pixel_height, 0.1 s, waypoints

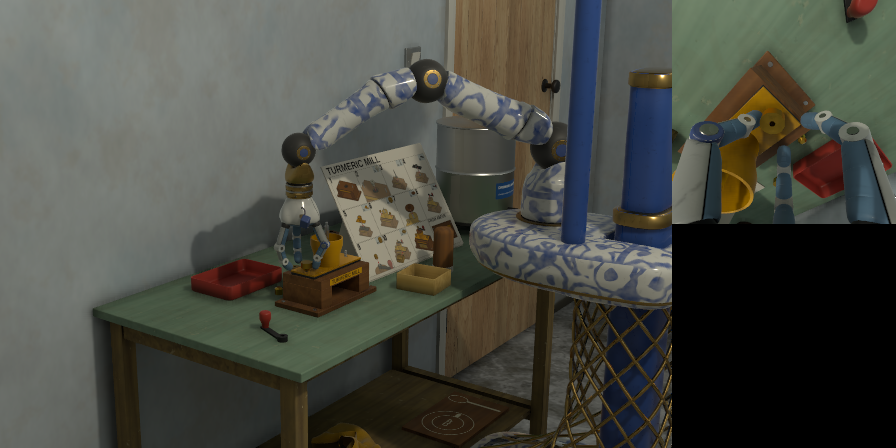R -80 646 2086, 0 100 1, -94 0 35, 48, tips 0 -35 147, 26 15 146, -27 15 147. Base. Camera 750, 0 26 97, 100 0 0

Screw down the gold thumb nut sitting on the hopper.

R291263103500499501497t500504499i500500500m500500500 B500500500
